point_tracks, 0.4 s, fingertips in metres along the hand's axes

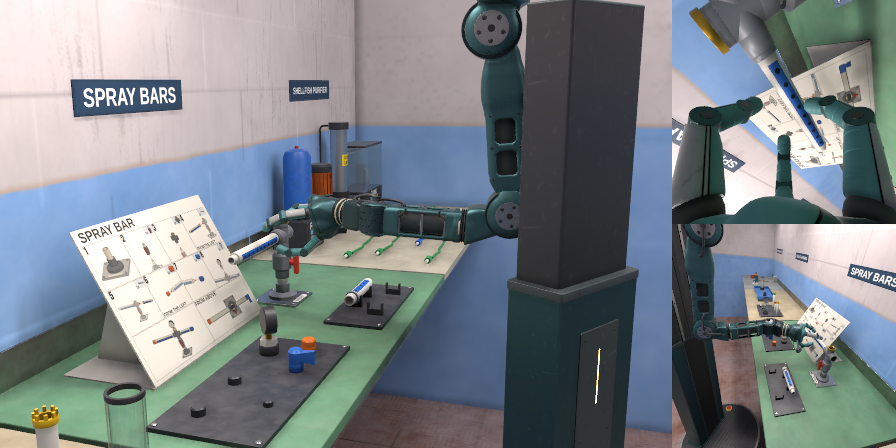R -130 18 1512, -91 31 26, -2 61 -80, 57, tips 0 -37 152, 31 18 152, -32 19 152. Base. Camera 504, -1 -98 -20
0: (325.3, 213.9, 1.481)
1: (277.1, 220.8, 1.543)
2: (274.0, 242.4, 1.481)
3 thumb: (0.000, -0.037, 0.152)
4 index: (0.031, 0.018, 0.152)
5 middle: (-0.032, 0.019, 0.152)
base: (0.000, 0.000, 0.000)

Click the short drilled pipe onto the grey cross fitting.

0: (333.9, 211.1, 1.476)
1: (285.2, 217.9, 1.539)
2: (282.4, 239.8, 1.476)
3 thumb: (0.000, -0.038, 0.152)
4 index: (0.033, 0.019, 0.153)
